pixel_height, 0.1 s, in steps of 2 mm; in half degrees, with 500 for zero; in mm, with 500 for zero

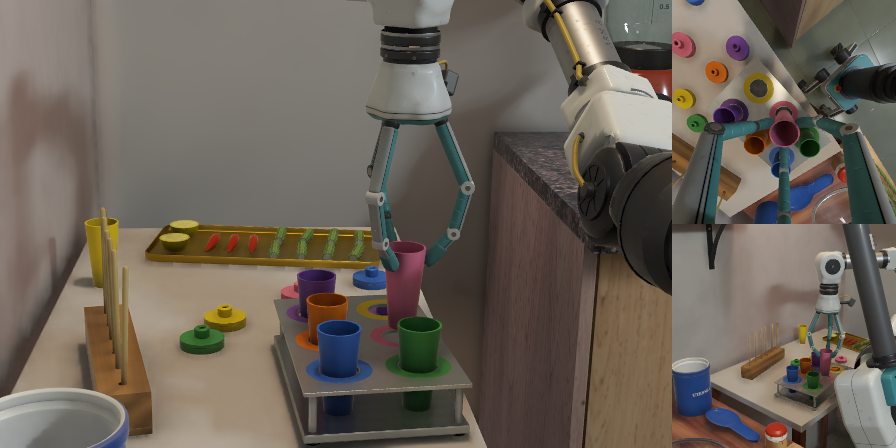R 76 354 1110, 0 100 0, 45 0 -89, 36, tips 0 -23 199, 21 13 199, -21 13 199. Camera 1301, 0 28 96, 100 -1 0

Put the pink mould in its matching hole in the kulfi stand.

R403253474500500500485t500515496i480486492m520487492
